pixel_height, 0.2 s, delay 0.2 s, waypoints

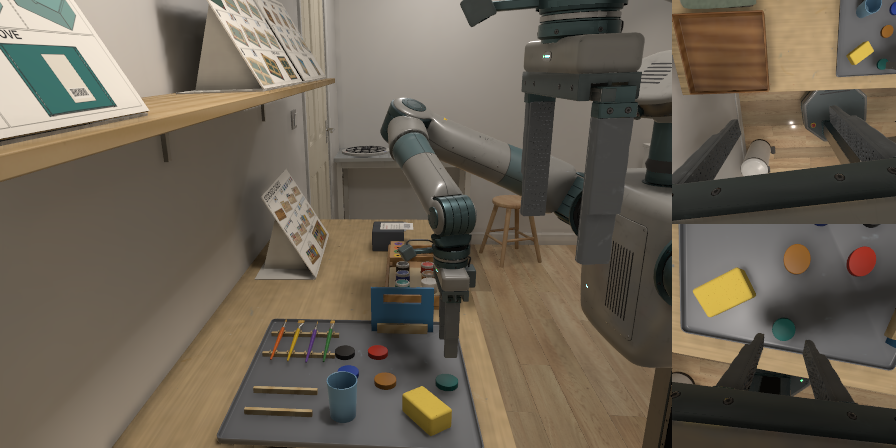R 200 526 885, 0 100 0, 6 0 100, 57. L 206 151 461, 0 100 0, 2 0 100, 128. Base. Camera 627, -1 30 95, 100 4 0

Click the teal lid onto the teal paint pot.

R447348086 L558222476500500500500 B500500500
